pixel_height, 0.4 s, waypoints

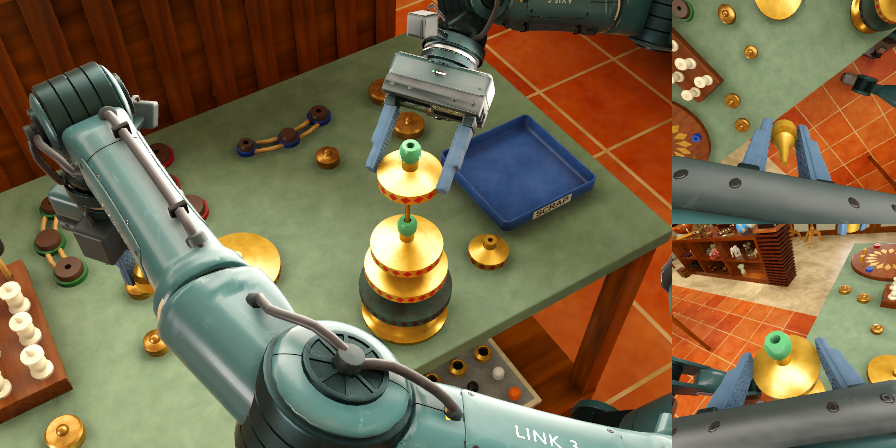R 49 618 586, -37 50 -78, -90 0 43, 70. L -209 596 439, 1 100 0, 92 -1 -39, 27. Base. Camera 891, -4 77 64, 100 5 0

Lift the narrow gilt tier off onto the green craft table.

R409154296500500500490 L148274295500500500473 B500500500
